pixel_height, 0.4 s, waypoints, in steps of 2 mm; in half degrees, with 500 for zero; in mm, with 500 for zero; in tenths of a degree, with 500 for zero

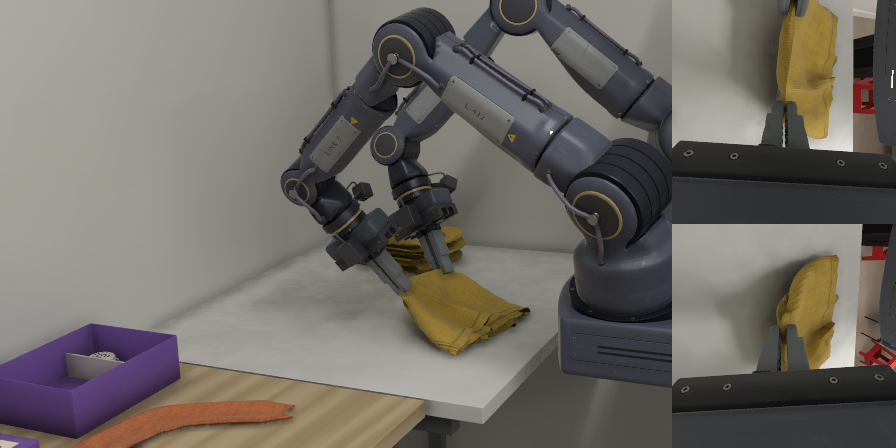R 150 512 1779, 29 85 -44, 64 -52 -57, 6. L 76 511 1696, 61 79 -5, 63 -53 -57, 3. Base. Camera 1362, -1 23 97, 100 5 0

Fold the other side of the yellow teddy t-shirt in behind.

R431283409505500505501 L389300410505500505497
